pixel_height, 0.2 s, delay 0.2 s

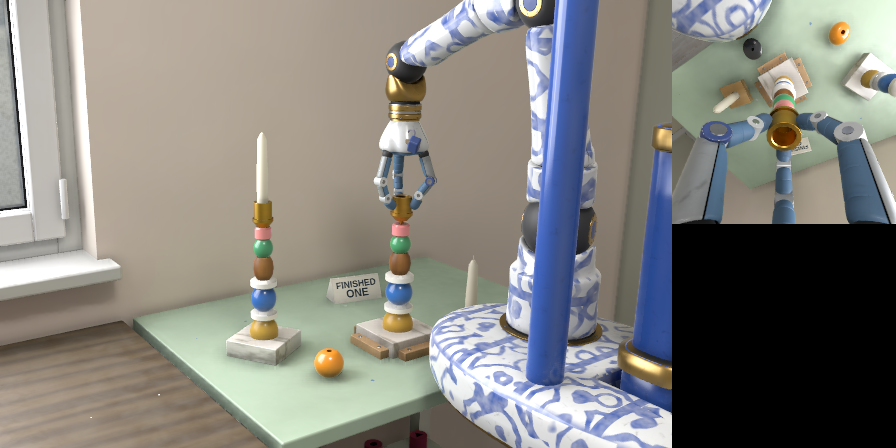R 126 333 1427, 0 100 -4, -92 1 40, 30, tips 0 -23 146, 20 12 146, -19 10 146. Base. Camera 613, 0 26 97, 100 -1 0

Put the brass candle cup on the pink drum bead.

R401200280499605496485t500519491i477486487m523487487 B500500500
